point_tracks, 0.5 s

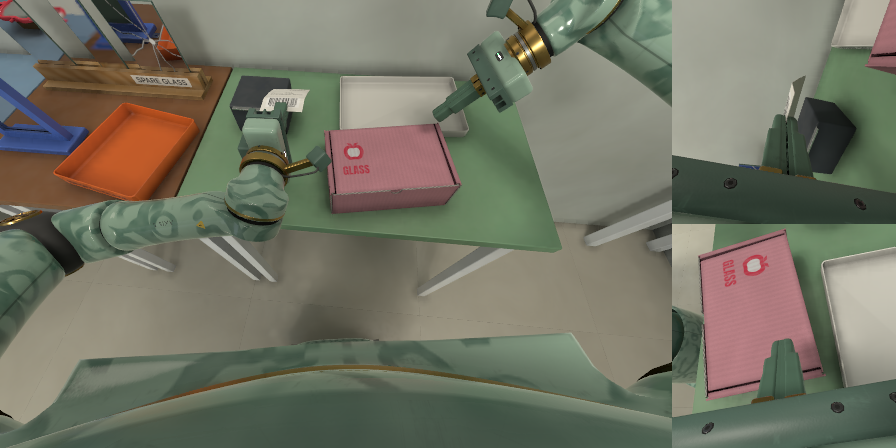R 195 -206 453, -64 37 67, -6 -90 44, 0. L -97 -200 434, 5 -86 51, 1 51 86, 0. Base. Camera 453, 0 -43 -90
0: (513.9, 58.3, 0.372)
1: (441.8, 115.6, 0.448)
2: (439.1, 108.1, 0.457)
10: (267.0, 159.8, 0.373)
11: (281.3, 115.5, 0.443)
12: (279.1, 105.2, 0.426)
base: (0.000, 0.000, 0.000)

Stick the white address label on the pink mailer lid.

0: (513.8, 58.7, 0.372)
1: (441.8, 115.8, 0.449)
2: (439.1, 108.3, 0.457)
10: (345.1, 188.9, 0.353)
11: (343.0, 137.0, 0.422)
12: (343.3, 127.3, 0.404)
